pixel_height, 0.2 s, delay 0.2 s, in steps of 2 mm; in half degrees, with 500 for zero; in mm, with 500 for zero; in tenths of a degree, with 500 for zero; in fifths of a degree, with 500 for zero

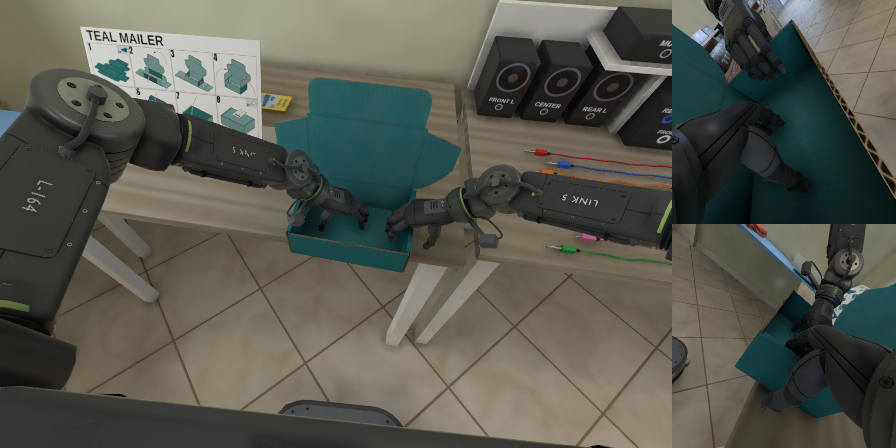R 148 549 338, -17 98 -5, -96 -16 22, 64, tips 13 1 104, 18 77 106, 4 78 105, -10 77 102, -23 79 90. L 12 585 397, 0 100 1, -100 1 -9, 77, tips 12 6 104, 17 -84 105, 3 -84 103, -11 -84 102, -23 -84 88. Base. Head 5 55. Camera 1398, 0 82 57, 100 0 0

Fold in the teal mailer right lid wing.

R417222453514511525514t500493500i500507499m500507500r500507500l500505498 L340230399499501501498t501498500i500501501m501500502r500500500l500499500 B500500500
